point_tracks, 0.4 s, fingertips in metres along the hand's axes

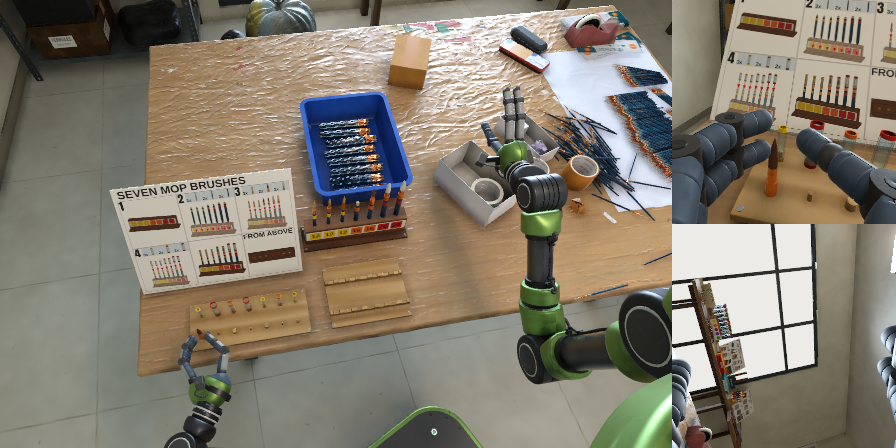R 368 -253 1049, -16 -95 27, 7 -28 -96, 126, tips 0 -75 146, 12 74 147, -12 74 147. L -312 270 1066, -32 -81 48, 95 -26 20, 17, tips 0 17 145, 12 -17 147, -12 -16 147. Base. Camera 1912, 3 -52 -85
0: (511.0, 159.6, 1.017)
1: (484.8, 126.9, 1.119)
2: (511.3, 93.6, 0.979)
3 thumb: (0.000, -0.075, 0.146)
4 index: (0.012, 0.074, 0.147)
5 middle: (-0.012, 0.074, 0.147)
10: (209.9, 391.7, 1.008)
11: (207.7, 337.7, 1.070)
12: (191.7, 342.6, 1.063)
13 thumb: (0.000, 0.017, 0.145)
14 index: (0.012, -0.017, 0.147)
15 middle: (-0.012, -0.016, 0.147)
base: (0.000, 0.000, 0.000)

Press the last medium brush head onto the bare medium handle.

0: (510.9, 159.6, 1.017)
1: (484.8, 126.8, 1.119)
2: (511.3, 93.6, 0.980)
10: (210.5, 389.5, 1.065)
11: (208.1, 338.4, 1.126)
12: (192.7, 343.3, 1.119)
15 middle: (-0.012, -0.016, 0.146)
